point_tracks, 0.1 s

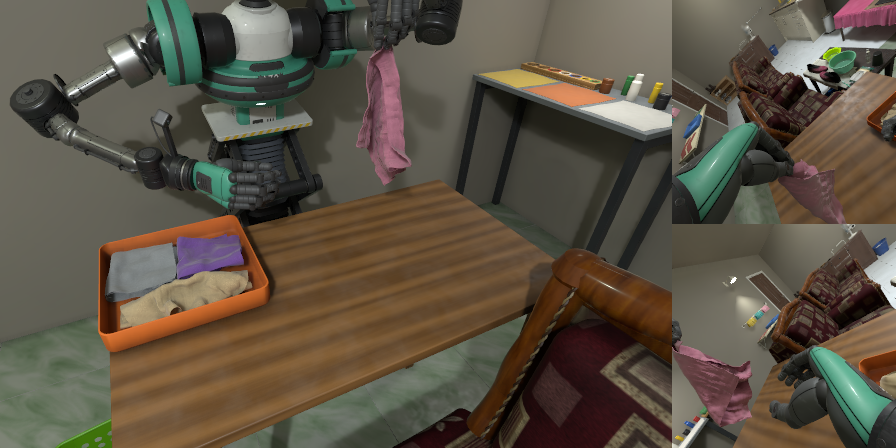R -126 -98 771, 88 -16 44, 46 50 -74, 30, tips 15 24 125, 21 69 125, 4 69 125, -13 70 122, -28 72 110. L 76 -314 694, -1 82 57, -28 -55 79, 0, tips 15 -43 126, 21 -51 126, 4 -51 127, -13 -47 122, -28 -48 109. Base. Camera 541, 1 -83 -56
0: (203.8, 178.5, 0.719)
1: (264.2, 166.0, 0.790)
2: (273.2, 176.6, 0.753)
3: (0.015, 0.024, 0.125)
4: (0.021, 0.069, 0.125)
5: (0.004, 0.069, 0.125)
6: (-0.013, 0.070, 0.122)
7: (-0.028, 0.072, 0.110)
10: (384.7, -45.0, 0.626)
11: (377.2, 38.1, 0.702)
12: (381.6, 40.3, 0.686)
13: (0.015, -0.043, 0.126)
14: (0.021, -0.051, 0.126)
15: (0.004, -0.051, 0.127)
16: (-0.013, -0.047, 0.122)
17: (-0.028, -0.048, 0.109)
base: (0.000, 0.000, 0.000)

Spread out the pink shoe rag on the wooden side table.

0: (204.8, 179.4, 0.720)
1: (265.2, 166.3, 0.790)
2: (274.1, 177.0, 0.753)
3: (0.015, 0.023, 0.125)
10: (384.3, -46.0, 0.625)
11: (376.7, 37.2, 0.701)
12: (381.1, 39.4, 0.686)
13: (0.017, -0.058, 0.121)
14: (0.020, -0.041, 0.122)
15: (0.005, -0.045, 0.124)
16: (-0.013, -0.048, 0.122)
17: (-0.028, -0.049, 0.109)
